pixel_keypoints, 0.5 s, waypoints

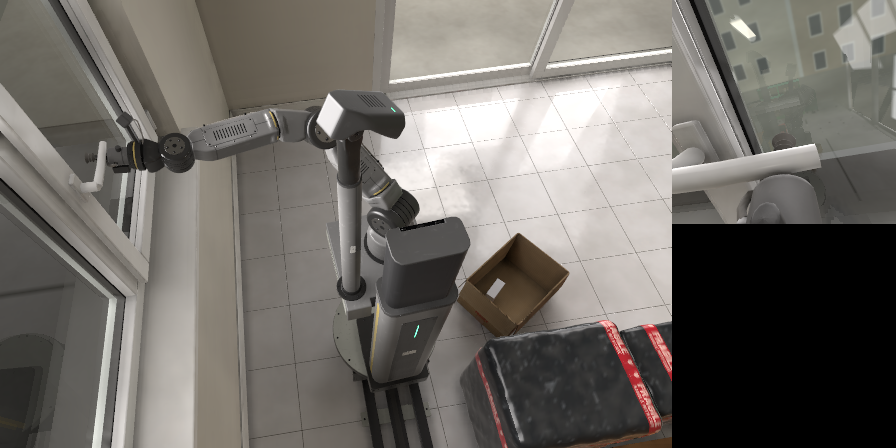R -555 -145 1024, -98 8 -19, -17 -83 54, 40. Base. Camera 2154, -3 -53 -85

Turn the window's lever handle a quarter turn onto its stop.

R312401510254423515257392513 B500500500
